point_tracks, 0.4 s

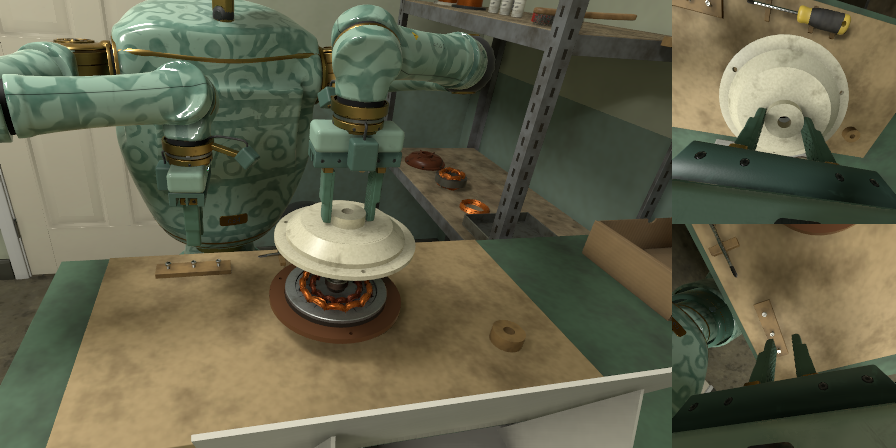R -218 13 698, -9 87 48, 16 49 -86, 23. L 17 -17 615, -8 87 49, 97 -4 23, 50. Base. Camera 471, 9 -87 -48
0: (188.7, 158.5, 0.640)
1: (195.7, 224.8, 0.716)
2: (192.6, 238.8, 0.679)
10: (356.6, 124.4, 0.557)
11: (371.5, 209.5, 0.623)
12: (322.1, 211.0, 0.607)
base: (0.000, 0.000, 0.000)

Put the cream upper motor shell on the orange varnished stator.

0: (155.4, 171.5, 0.666)
1: (170.6, 234.3, 0.743)
2: (155.0, 247.3, 0.706)
10: (350.7, 142.8, 0.565)
11: (362.2, 225.2, 0.630)
12: (320.4, 226.6, 0.616)
